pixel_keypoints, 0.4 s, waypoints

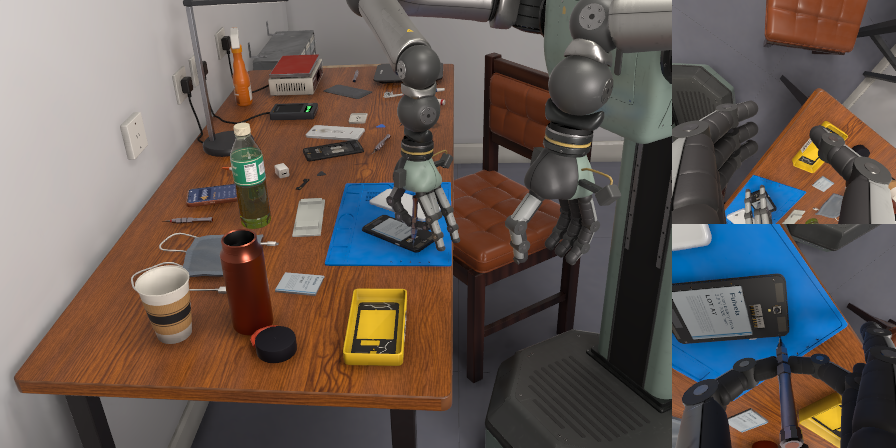R 152 6 1401, 1 90 44, 71 30 -64, 5, tips 0 -13 129, 23 81 144, 0 10 131, -23 81 144. L 289 34 1012, -8 90 42, -91 10 -40, 52, tips 0 36 145, 23 -34 146, 0 -34 146, -23 -34 146. Base. Camera 770, -8 -87 -49

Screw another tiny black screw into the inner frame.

R579422494575501501575508501t500521484i500501500m500467469r500501500 L722416500682540499725531501t500500500i500500500m500500500r500500500 B500500500
